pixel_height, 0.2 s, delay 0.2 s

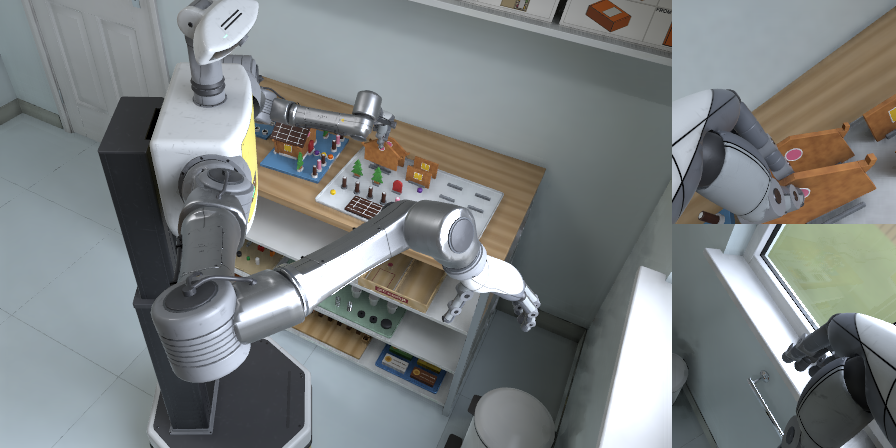R 274 769 605, 0 100 0, 100 0 3, 104, tips 9 -10 133, 25 112 135, 7 113 135, -11 113 131. L 198 1143 1597, 3 100 4, -46 5 -88, 0, tips 16 -37 135, 18 -55 135, 7 -47 69, -11 -45 61. Base. Camera 1265, 3 69 72, 100 -4 0

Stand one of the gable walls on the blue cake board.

R484312496t500500500 L374131144t501486496i501506497m500499498r500499499 B500500500
